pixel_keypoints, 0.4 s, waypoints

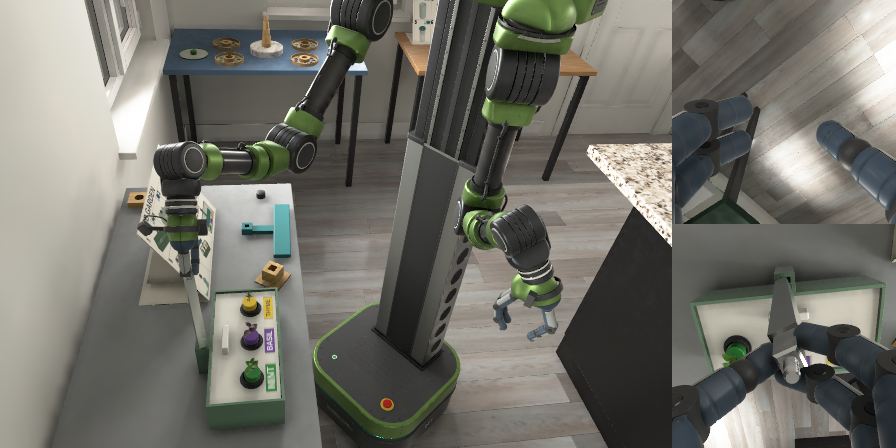R -306 97 1084, -8 76 64, -13 -65 75, 0, tips 0 -9 143, 12 14 145, -12 1 143. L 372 211 1058, -6 76 65, 81 42 -41, 38, tips 0 29 145, 12 -27 146, -12 -27 146. Base. Camera 1916, 6 -77 -64

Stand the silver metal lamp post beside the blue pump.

R348517511355583513357573513t500511495i500487496m500498499 L699592500693661501668643499t500500500i500500500m500500500 B500500500
